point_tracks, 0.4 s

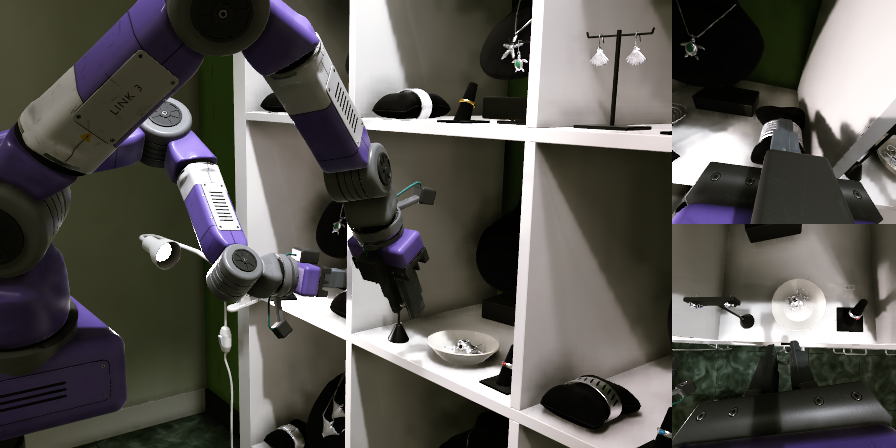R 101 112 1011, 33 79 51, 73 14 -67, 20. L 21 95 1236, 80 8 60, 58 15 -80, 0. Camera 391, 1 -98 -18
0: (381.0, 236.0, 0.949)
1: (394.9, 299.3, 1.024)
2: (417.1, 305.3, 0.997)
10: (289.1, 274.8, 1.164)
11: (350.3, 278.7, 1.228)
12: (343.4, 276.3, 1.244)

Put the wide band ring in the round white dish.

0: (428.5, 259.4, 0.985)
1: (441.9, 321.4, 1.054)
2: (459.5, 326.6, 1.031)
10: (288.9, 275.1, 1.165)
11: (350.3, 279.1, 1.228)
12: (343.1, 276.5, 1.245)
